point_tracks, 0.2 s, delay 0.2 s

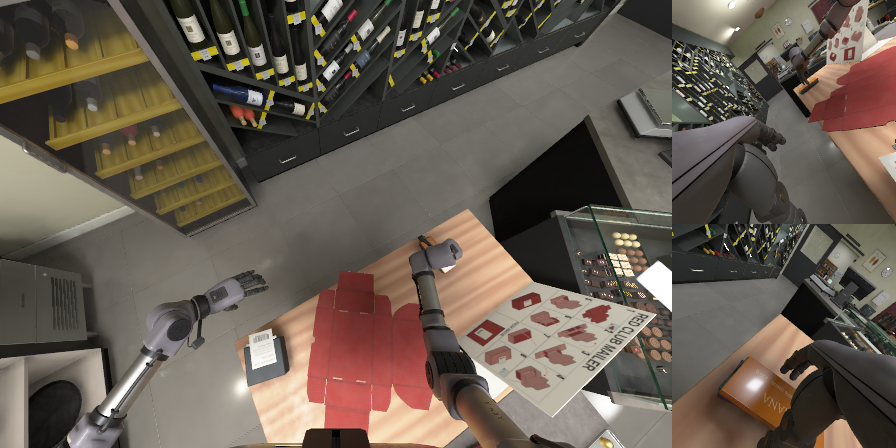R 408 115 896, 1 41 91, 85 -48 21, 83, tips 15 -3 124, 25 95 126, 5 95 125, -11 40 65, -27 38 58. L -281 234 725, 20 27 94, -80 61 -1, 96, tips 15 12 123, 26 -105 124, 5 -106 125, -16 -106 122, -40 -102 103. Base. Head 0 66. Camera 1785, 0 -41 -91
0: (451.1, 241.8, 0.786)
1: (427.2, 258.2, 0.885)
2: (446.7, 245.3, 0.907)
3: (0.015, -0.003, 0.124)
4: (0.025, 0.095, 0.126)
5: (0.005, 0.095, 0.125)
6: (-0.011, 0.040, 0.065)
7: (-0.027, 0.038, 0.058)
10: (223.6, 296.9, 0.612)
11: (234.1, 306.2, 0.725)
12: (262.6, 284.5, 0.726)
13: (0.015, 0.012, 0.123)
14: (0.026, -0.105, 0.124)
15: (0.005, -0.106, 0.125)
16: (-0.016, -0.106, 0.122)
17: (-0.040, -0.102, 0.103)
base: (0.000, 0.000, 0.000)
head: (0.001, 1.153)

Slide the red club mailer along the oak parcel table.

0: (451.8, 241.3, 0.782)
1: (427.7, 257.9, 0.881)
2: (447.3, 244.8, 0.902)
3: (0.015, -0.002, 0.124)
6: (-0.011, 0.040, 0.066)
7: (-0.027, 0.038, 0.059)
head: (-0.001, 1.153)
